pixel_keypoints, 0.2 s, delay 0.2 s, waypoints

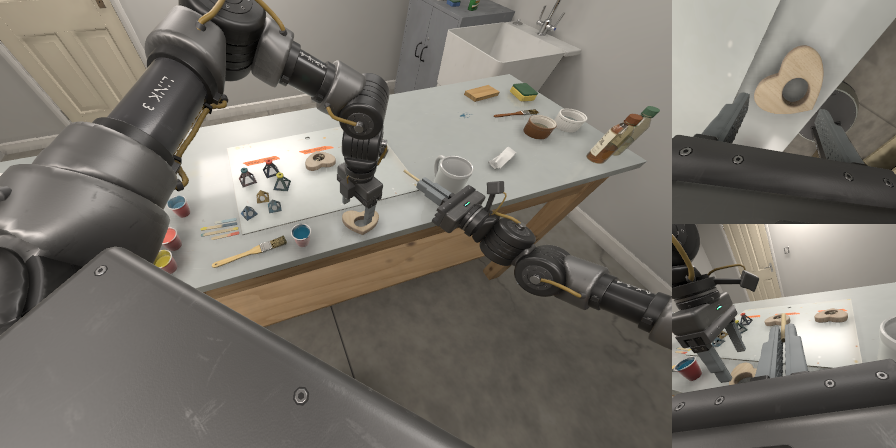R 209 -93 628, -63 -62 47, 78 -50 38, 5. L 54 -38 688, 1 60 80, 59 64 -49, 77. Camera 587, 0 -60 -80

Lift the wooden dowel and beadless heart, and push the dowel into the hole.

R630486500584443502589438498 L527424503536493503512459503
